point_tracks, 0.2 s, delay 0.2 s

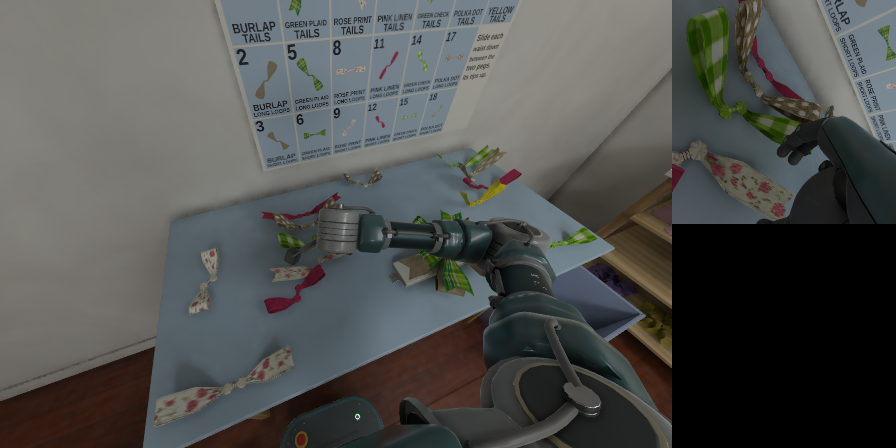R 19 41 615, 34 50 80, -37 -71 60, 63, tips 15 7 125, 24 86 126, 7 86 125, -10 40 66, -21 39 59. Base. Head -17 49. Camera 1408, 0 -66 -75
0: (325.0, 214.9, 0.519)
1: (348.2, 250.5, 0.590)
2: (336.2, 227.1, 0.640)
3: (0.015, 0.007, 0.125)
4: (0.024, 0.086, 0.126)
5: (0.007, 0.086, 0.125)
6: (-0.010, 0.040, 0.066)
7: (-0.021, 0.039, 0.059)
base: (0.000, 0.000, 0.000)
head: (-0.301, 0.850)

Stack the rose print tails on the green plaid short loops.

0: (325.2, 223.5, 0.542)
1: (346.8, 255.0, 0.616)
2: (336.9, 235.3, 0.659)
3: (0.015, 0.013, 0.125)
4: (0.024, 0.078, 0.126)
5: (0.007, 0.078, 0.125)
7: (-0.022, 0.039, 0.059)
